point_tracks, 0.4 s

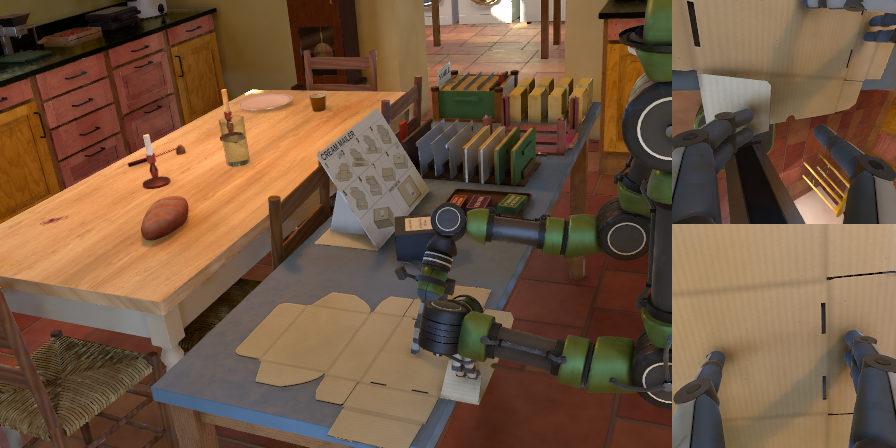R 196 222 1645, -5 87 49, 41 -43 80, 126, tips 0 -76 145, 12 74 147, -12 75 146. L 264 242 1459, 30 58 76, 31 -81 50, 66, tips 0 42 145, 12 -41 147, -12 -42 147. Base. Camera 915, -11 -91 -41
0: (432.0, 279.8, 1.587)
1: (414.8, 345.4, 1.586)
2: (436.4, 308.9, 1.704)
3: (0.000, -0.076, 0.145)
4: (0.012, 0.074, 0.147)
5: (-0.012, 0.075, 0.146)
10: (462.3, 319.4, 1.368)
11: (478.2, 330.2, 1.481)
12: (468.4, 370.5, 1.437)
13: (0.000, 0.042, 0.145)
14: (0.012, -0.041, 0.147)
15: (-0.012, -0.042, 0.147)
base: (0.000, 0.000, 0.000)

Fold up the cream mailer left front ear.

0: (433.3, 282.1, 1.589)
1: (416.5, 346.5, 1.590)
2: (437.0, 313.2, 1.701)
3: (0.000, -0.072, 0.147)
5: (-0.012, 0.052, 0.153)
10: (465.0, 331.0, 1.393)
11: (480.4, 338.7, 1.506)
12: (471.3, 378.8, 1.465)
14: (0.012, -0.041, 0.146)
15: (-0.012, -0.040, 0.147)
